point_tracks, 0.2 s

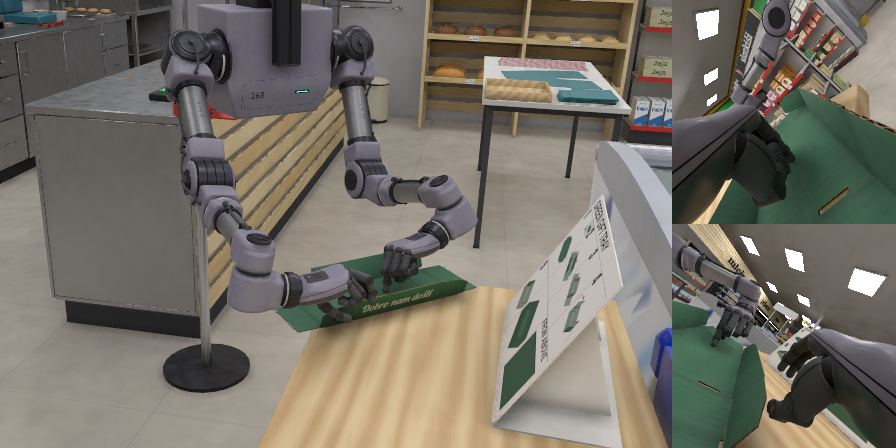R 39 155 1397, 62 62 48, 71 -71 1, 41, tips 15 19 124, 23 75 126, 5 75 125, -11 40 66, -27 38 59. L 114 135 1575, -31 95 -7, 80 30 53, 0, tips 21 -44 80, 21 -50 125, 5 -43 74, -11 -40 66, -27 -38 60. Base. Camera 693, 3 -93 -35
0: (315.8, 267.5, 1.338)
1: (344.3, 316.7, 1.396)
2: (367.4, 293.6, 1.397)
3: (0.015, 0.019, 0.124)
4: (0.023, 0.075, 0.126)
5: (0.005, 0.075, 0.125)
6: (-0.011, 0.040, 0.066)
7: (-0.027, 0.038, 0.059)
10: (406.1, 233.1, 1.583)
11: (392.4, 287.8, 1.580)
12: (385.3, 285.5, 1.570)
13: (0.021, -0.044, 0.080)
14: (0.021, -0.050, 0.125)
15: (0.005, -0.043, 0.074)
16: (-0.011, -0.040, 0.066)
17: (-0.027, -0.038, 0.060)
base: (0.000, 0.000, 0.000)

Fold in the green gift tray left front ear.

0: (314.9, 267.6, 1.339)
1: (343.4, 316.8, 1.397)
2: (366.5, 293.7, 1.398)
4: (0.023, 0.076, 0.126)
6: (-0.011, 0.040, 0.065)
10: (405.0, 235.4, 1.587)
11: (391.4, 290.1, 1.585)
12: (384.2, 287.8, 1.575)
13: (0.021, -0.044, 0.081)
14: (0.021, -0.053, 0.126)
15: (0.005, -0.043, 0.075)
